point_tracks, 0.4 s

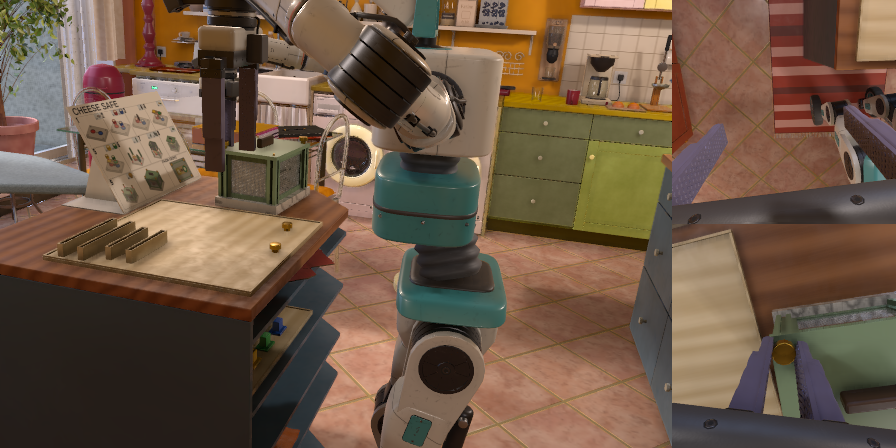R -289 -212 1603, -5 95 31, 60 -22 77, 24. L -144 -101 859, -5 95 32, 16 -31 94, 128. Base. Camera 1356, 5 -95 -32
0: (223.4, 94.6, 1.566)
1: (217.1, 142.4, 1.586)
2: (229.8, 140.4, 1.620)
10: (231.4, 61.6, 0.821)
11: (247.2, 140.8, 0.929)
12: (212.8, 161.8, 0.790)
base: (0.000, 0.000, 0.000)

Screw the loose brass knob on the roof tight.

0: (223.6, 94.2, 1.565)
1: (215.8, 140.7, 1.602)
2: (231.5, 141.4, 1.604)
10: (231.4, 61.6, 0.821)
11: (247.2, 140.8, 0.929)
12: (212.9, 161.8, 0.790)
